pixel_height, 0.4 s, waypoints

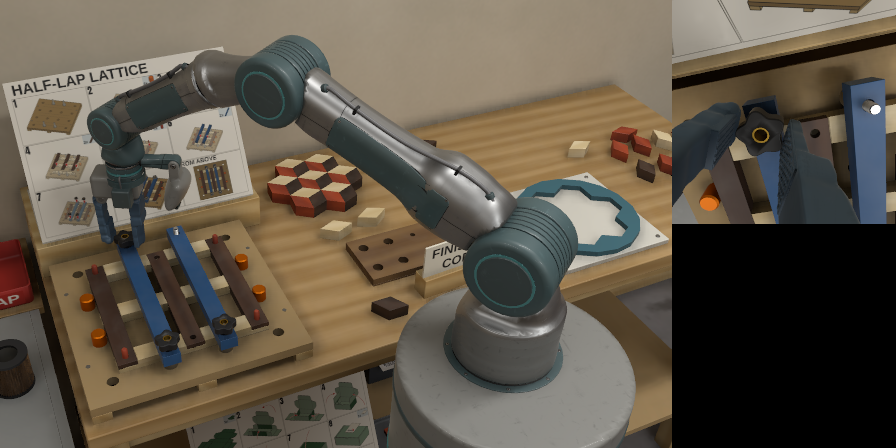R -349 981 1238, 0 100 0, 100 0 -6, 39. Base. Camera 1077, 1 60 80, 100 -2 0

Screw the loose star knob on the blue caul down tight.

R128242096499607501492 B500501500
